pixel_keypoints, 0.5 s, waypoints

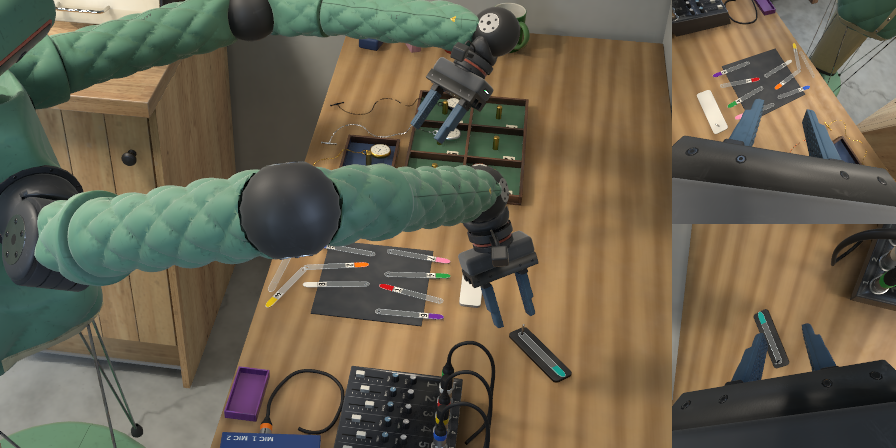R 282 142 1786, 30 91 30, -93 35 -14, 44. L 168 -171 2009, -56 83 4, -65 -47 59, 49. Camera 1353, 0 -78 -63

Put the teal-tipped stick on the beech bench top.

R690551540725644531694665523 L581328492533403488561426491
